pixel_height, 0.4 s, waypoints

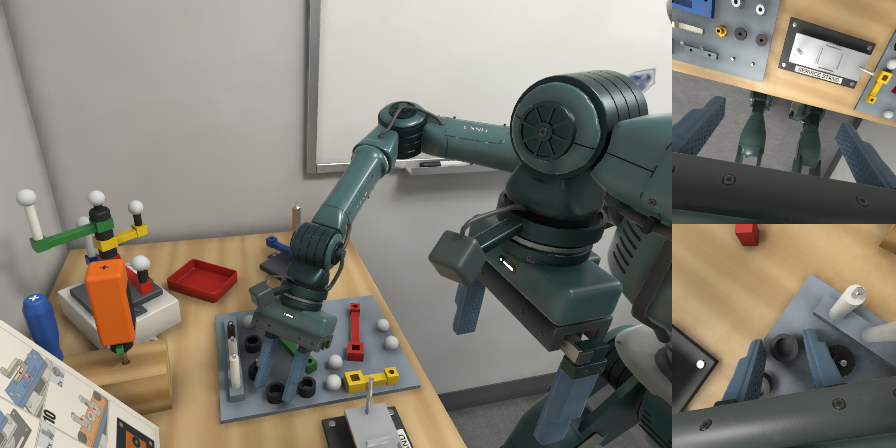R -62 524 476, -24 86 -45, -88 0 47, 38. L 154 283 285, 0 100 0, -29 0 96, 110. Base. Camera 555, 2 47 88, 100 -5 0

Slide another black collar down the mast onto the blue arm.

R275386026500500500462 L502366271 B500500500
